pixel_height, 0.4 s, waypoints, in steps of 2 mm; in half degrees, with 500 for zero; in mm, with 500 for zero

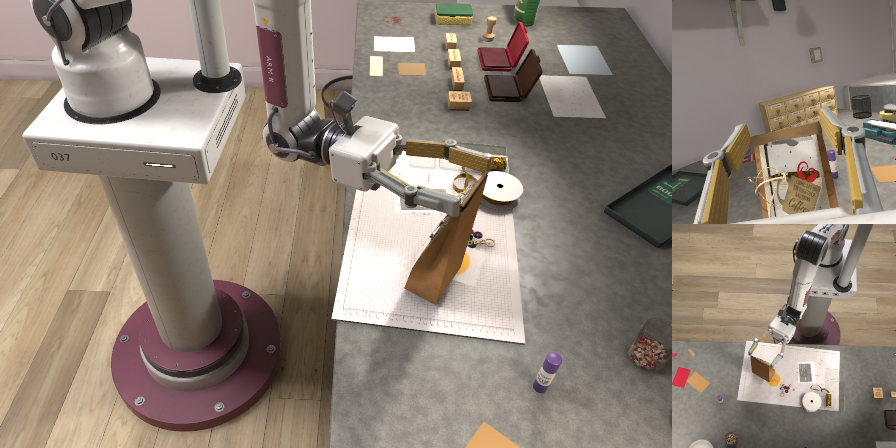R 166 479 551, 83 -11 -55, -55 0 -84, 86. Camera 1444, 0 71 70, 100 0 0

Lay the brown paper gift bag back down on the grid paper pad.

R470183483519496530499
